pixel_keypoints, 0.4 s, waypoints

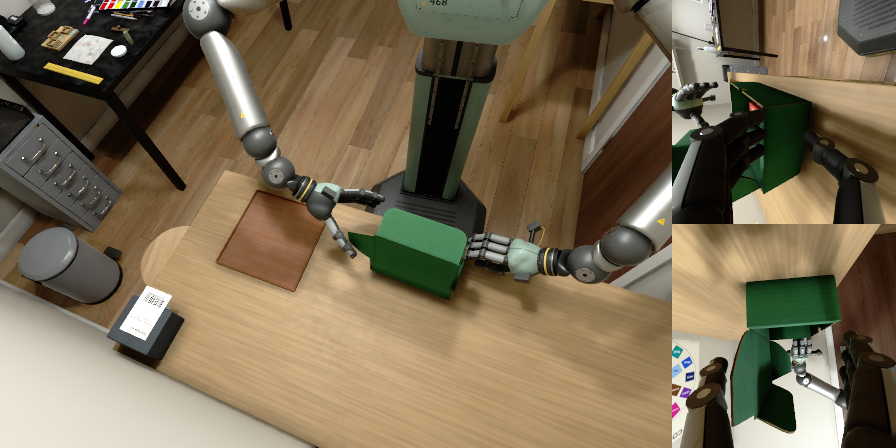R 65 3 933, 84 51 18, 41 -82 39, 126, tips 0 -76 145, 23 74 147, 0 74 147, -23 74 147. L 338 78 939, -70 -1 71, 58 58 58, 43, tips 0 31 145, 23 -29 147, 0 -29 147, -23 -29 147. Base. Camera 1774, -9 -47 -88

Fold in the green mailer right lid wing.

R485458502515536502538462501t500500500i500500500m500499500r500500500 L690552509642555505635540515t500500500i500511498m500510498r500508499 B500500500
